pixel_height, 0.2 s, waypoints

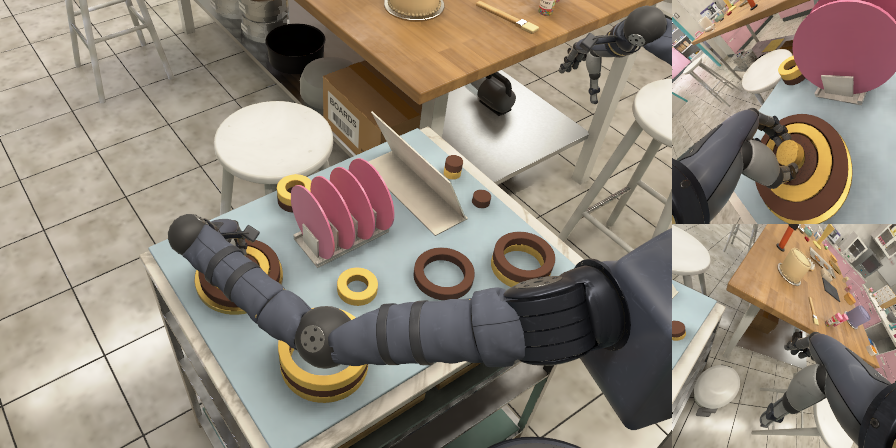R 531 867 1210, 0 100 0, -31 0 95, 96, tips 15 -12 123, 21 106 124, 4 106 125, -13 107 122, -28 104 102. L -201 1057 866, 15 99 -2, -6 -1 -100, 34, tips 15 -21 124, 24 -70 125, 6 -70 125, -10 -41 61, -21 -40 55. Base. Camera 1128, 0 74 67, 100 0 0

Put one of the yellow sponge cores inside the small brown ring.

R578082262t500500500 L234260069500500503485t500496499i500501500m500502499r500500500l501500501 B500500500
